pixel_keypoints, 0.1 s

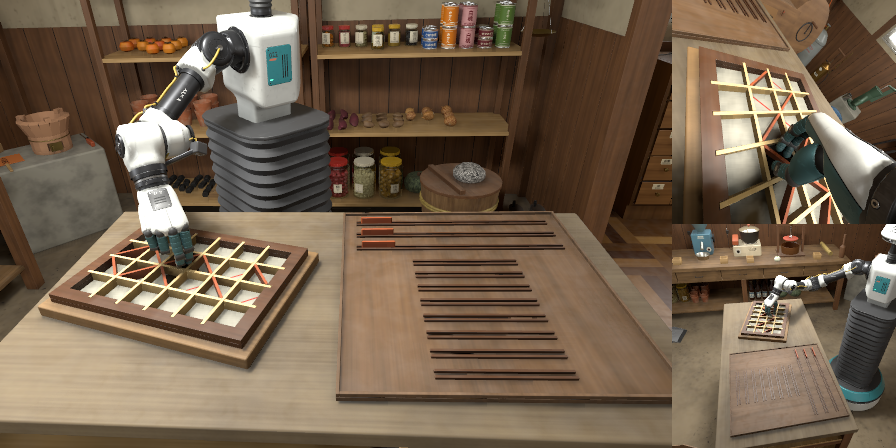R -293 60 885, 2 84 54, 49 46 -74, 13, tips 16 31 125, 21 60 125, 5 57 124, -9 38 59, -21 38 55. Base. Camera 531, -3 -87 -50

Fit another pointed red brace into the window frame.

R340447491352525489355535494t500500500i500500500m499501500r500500500l501500500 B500500500
